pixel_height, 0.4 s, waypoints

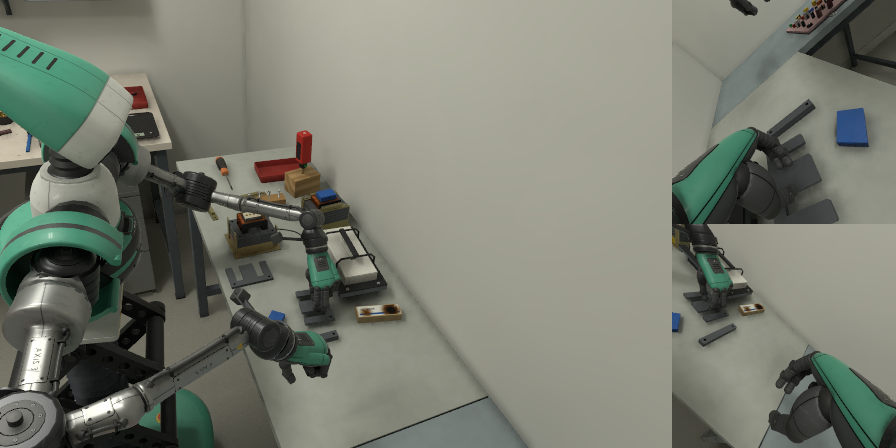R 3 814 617, 0 100 0, 84 0 54, 30, tips 15 25 124, 24 69 126, 6 70 125, -10 40 66, -22 40 59. L 28 975 969, 0 100 0, -37 0 93, 24, tips 14 -29 123, 24 -66 124, 7 -70 124, -10 -43 56, -22 -42 51. Base. Camera 1005, 5 59 80, 100 -8 0

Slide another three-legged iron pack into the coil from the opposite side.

R301372191500500500501t500500500m500499500r500500500l500500500 L314292055500497500485t505469487i498514495m498515495r500500500l501501501 B500500500
